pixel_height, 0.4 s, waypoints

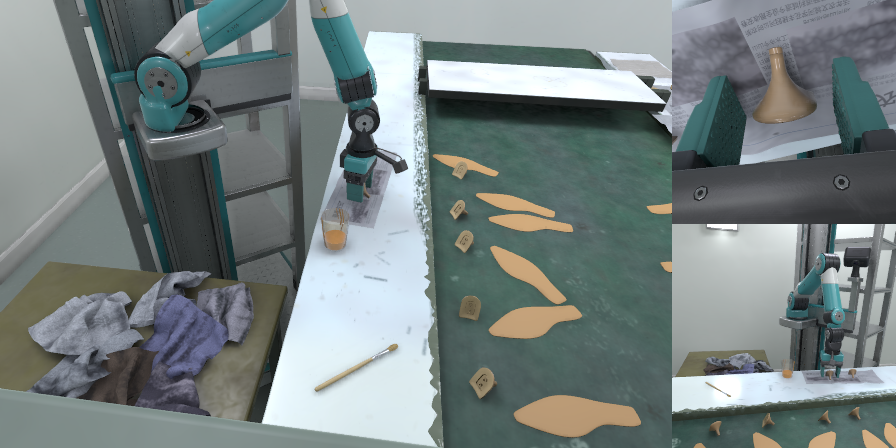R 65 616 949, 0 100 0, -36 0 -93, 58. Camera 637, 1 61 79, 100 -1 0

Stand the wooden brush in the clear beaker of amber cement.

R359181041500500500500
